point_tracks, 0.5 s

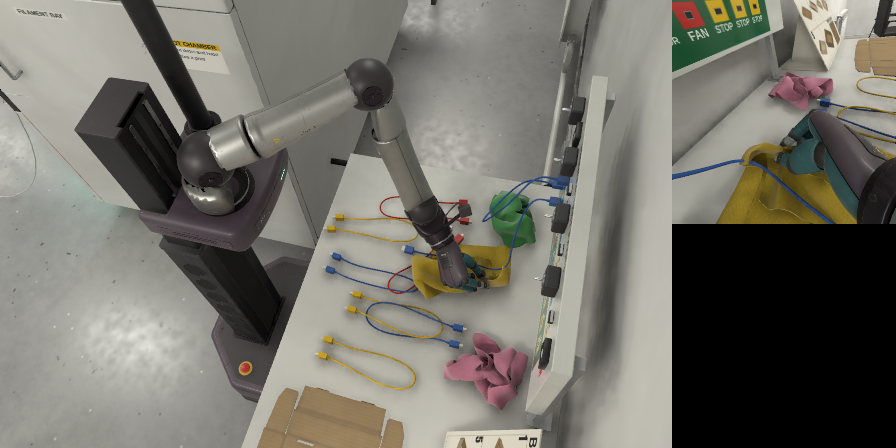R 351 139 1327, 79 41 46, -17 86 -48, 0, tips 14 38 125, 16 53 126, 7 45 63, -10 43 56, -22 42 51. Base. Camera 1276, -14 -50 -85
0: (448.0, 262.8, 1.272)
1: (483.7, 277.9, 1.331)
2: (483.3, 285.6, 1.322)
3: (0.014, 0.038, 0.125)
4: (0.016, 0.053, 0.126)
5: (0.007, 0.045, 0.063)
6: (-0.010, 0.043, 0.056)
7: (-0.022, 0.042, 0.051)
base: (0.000, 0.000, 0.000)

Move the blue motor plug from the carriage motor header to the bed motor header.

0: (447.3, 265.9, 1.268)
1: (483.0, 281.6, 1.327)
2: (482.5, 289.6, 1.318)
3: (0.019, 0.070, 0.110)
4: (0.023, 0.022, 0.110)
6: (-0.010, 0.044, 0.056)
7: (-0.021, 0.041, 0.051)
